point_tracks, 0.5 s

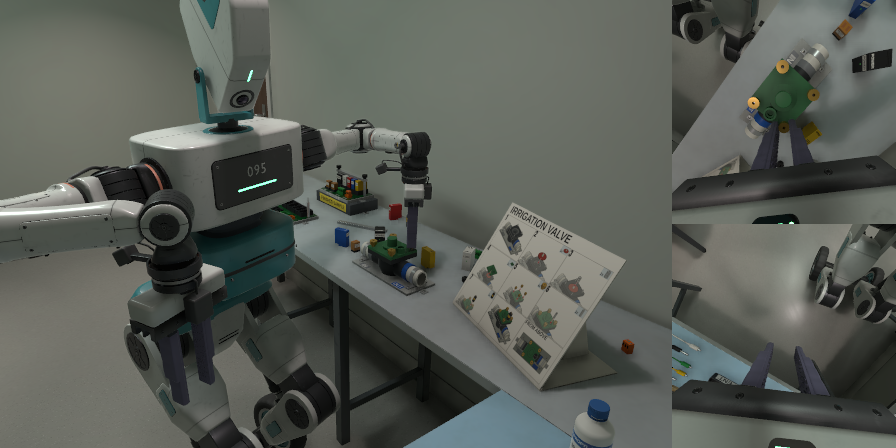R -207 233 705, 2 93 36, 51 -32 80, 39. L 201 46 1289, 2 93 36, 13 -36 92, 19. Base. Camera 616, -2 -93 -36
0: (181.6, 311.8, 0.661)
1: (177.1, 395.6, 0.681)
2: (207.5, 371.9, 0.728)
10: (412.3, 197.4, 1.245)
11: (410.4, 237.4, 1.307)
12: (410.6, 243.2, 1.271)
base: (0.000, 0.000, 0.000)

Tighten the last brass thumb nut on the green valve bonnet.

10: (412.6, 197.5, 1.244)
11: (411.4, 236.5, 1.313)
12: (410.1, 244.5, 1.264)
